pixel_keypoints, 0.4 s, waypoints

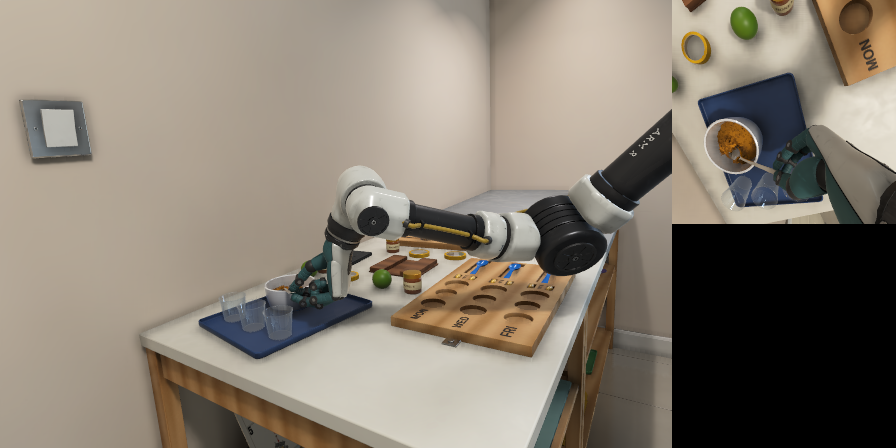R -68 119 747, -84 43 33, 51 83 21, 0, tips 16 40 124, 24 52 125, 6 53 126, -10 43 56, -22 42 51. Base. Camera 316, -7 -98 -18

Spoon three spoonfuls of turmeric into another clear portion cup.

R518557500455584497467611503t499489501i500511500m500513500r500496505l501499503 B500500500
